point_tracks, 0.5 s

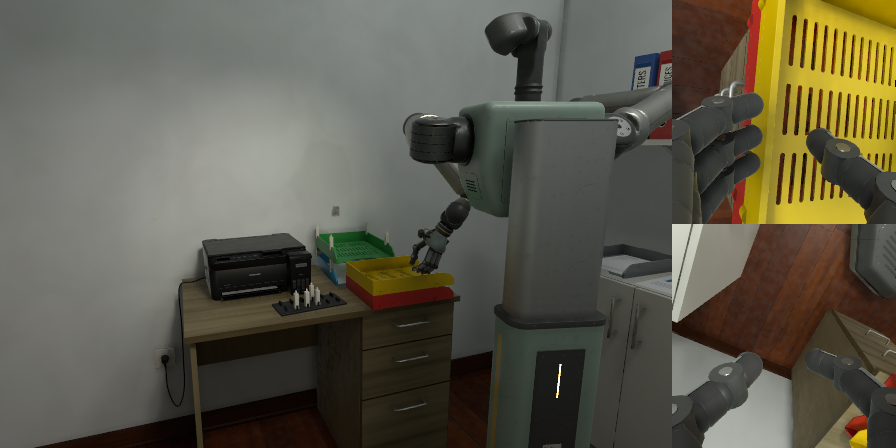R 862 -105 1561, 1 98 20, -64 16 -75, 28, tips 0 -24 145, 23 102 129, 0 22 147, -23 102 129. L 288 145 1513, -53 79 31, -34 -53 78, 29, tips 0 25 145, 23 -22 147, 0 -22 147, -23 -23 147. Base. Camera 582, -1 -98 -19
0: (573.2, 161.5, 1.537)
1: (571.4, 193.7, 1.579)
2: (568.5, 195.2, 1.543)
3: (0.000, -0.024, 0.145)
4: (0.023, 0.102, 0.129)
5: (0.000, 0.022, 0.147)
6: (-0.023, 0.102, 0.129)
10: (436.1, 237.4, 1.476)
11: (412.5, 259.7, 1.532)
12: (419.3, 268.0, 1.494)
13: (0.000, 0.025, 0.145)
14: (0.023, -0.022, 0.147)
15: (0.000, -0.022, 0.147)
16: (-0.023, -0.023, 0.147)
base: (0.000, 0.000, 0.000)

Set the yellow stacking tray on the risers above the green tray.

0: (573.3, 161.5, 1.537)
1: (571.5, 193.8, 1.579)
2: (568.6, 195.3, 1.543)
4: (0.023, 0.102, 0.130)
10: (433.6, 250.0, 1.486)
11: (410.1, 271.7, 1.541)
12: (416.9, 280.3, 1.503)
13: (0.000, 0.024, 0.145)
16: (-0.023, -0.024, 0.147)
